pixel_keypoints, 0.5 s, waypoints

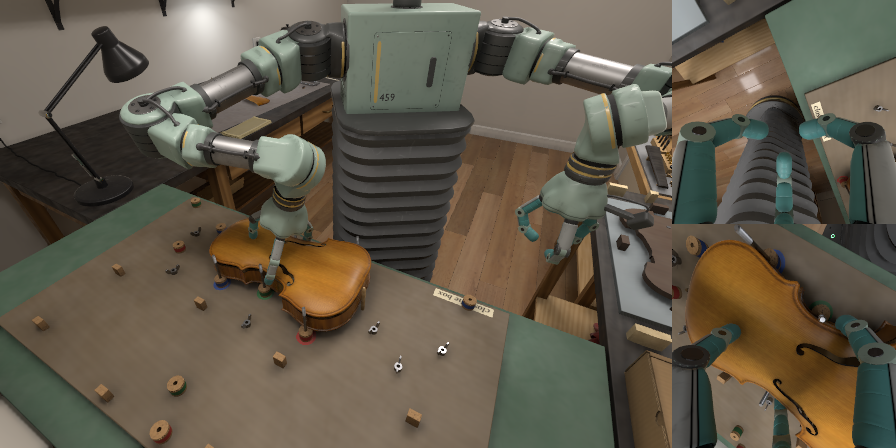R -127 54 710, -27 65 71, 83 53 -17, 125, tips 0 -63 149, 66 32 148, -68 33 148. L 385 43 602, 0 79 62, -37 58 -73, 38, tips 0 27 133, 24 -13 132, -23 -13 133. Base. Camera 1392, 0 -78 -62

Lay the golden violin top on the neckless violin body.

R449487512417518508465567512t500500500i486498503m514498503 L738451500710547504707520497t500500500i500500500m500500500 B500500500
